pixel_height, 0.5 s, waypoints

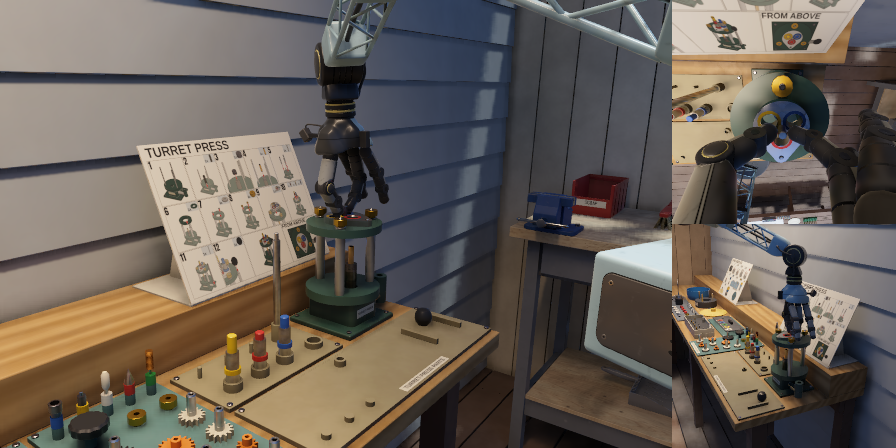R 21 244 1169, 6 100 5, 63 -8 77, 13, tips 0 -21 174, 30 104 173, 0 15 176, -30 98 175. Camera 488, 0 24 97, 100 -2 0

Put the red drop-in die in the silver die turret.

R342186281501499500522t500490502i500520485m500513502r500526483
